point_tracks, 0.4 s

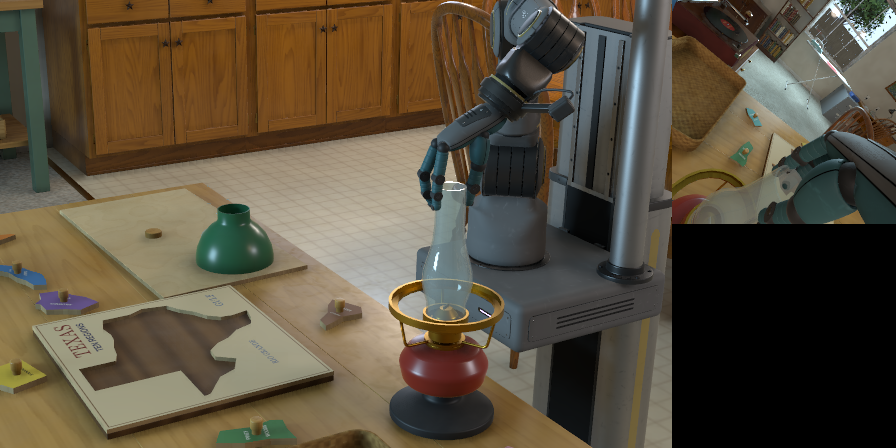R 147 -33 1334, -4 94 34, -98 3 -21, 30, tips 10 24 107, 20 67 109, 2 66 110. Base. Camera 720, 1 -94 -34
0: (463.4, 98.9, 1.294)
1: (475.1, 194.9, 1.339)
2: (435.7, 196.0, 1.329)
3: (0.010, 0.024, 0.107)
4: (0.020, 0.067, 0.109)
5: (0.002, 0.066, 0.110)
base: (0.000, 0.000, 0.000)

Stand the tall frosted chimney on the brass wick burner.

0: (463.1, 107.8, 1.298)
1: (469.0, 203.5, 1.342)
2: (441.4, 204.3, 1.334)
3: (0.012, 0.050, 0.099)
4: (0.019, 0.056, 0.108)
5: (0.003, 0.052, 0.107)
